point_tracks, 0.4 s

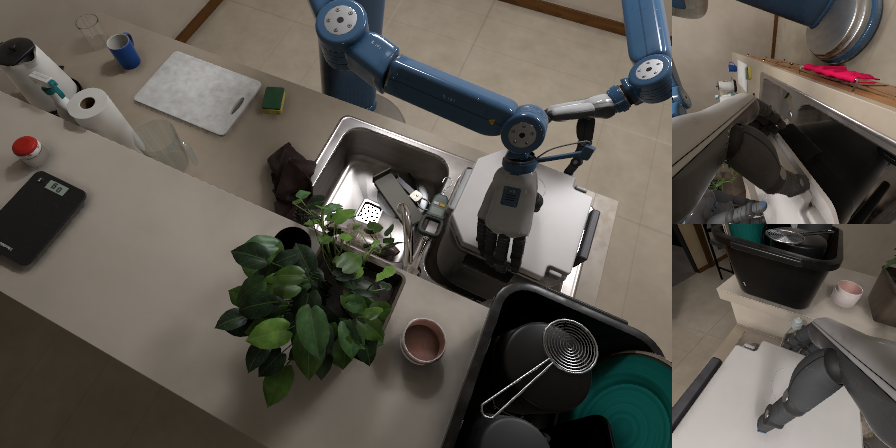R 438 30 945, 44 42 79, -45 87 -22, 136, tips 21 -16 175, 29 144 178, 6 149 178, -18 150 173, -38 142 147. L 554 -169 1068, -27 86 42, 76 46 -46, 106, tips 29 -4 177, 30 -132 178, 6 -131 177, -15 -137 172, -39 -135 152. Camera 1242, -2 -42 -91
0: (517.9, 213.4, 0.850)
1: (533.5, 207.3, 0.962)
2: (510.3, 265.7, 0.928)
3: (0.021, -0.016, 0.175)
4: (0.029, 0.144, 0.178)
5: (0.006, 0.149, 0.178)
6: (-0.018, 0.150, 0.173)
7: (-0.038, 0.142, 0.147)
10: (567.9, 114.7, 1.017)
11: (568.8, 168.6, 1.039)
12: (521.3, 149.9, 1.097)
13: (0.029, -0.004, 0.177)
14: (0.030, -0.132, 0.178)
15: (0.006, -0.131, 0.177)
16: (-0.015, -0.137, 0.172)
17: (-0.039, -0.135, 0.152)

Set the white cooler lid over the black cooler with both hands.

0: (518.4, 213.9, 0.853)
1: (533.8, 209.3, 0.963)
2: (511.7, 263.7, 0.933)
3: (0.022, -0.016, 0.175)
4: (0.028, 0.130, 0.181)
6: (-0.018, 0.149, 0.173)
7: (-0.038, 0.135, 0.150)
10: (566.8, 114.3, 1.020)
11: (568.8, 168.2, 1.041)
12: (520.4, 149.7, 1.100)
13: (0.021, -0.003, 0.177)
14: (0.030, -0.131, 0.178)
15: (0.005, -0.131, 0.177)
16: (-0.018, -0.132, 0.173)
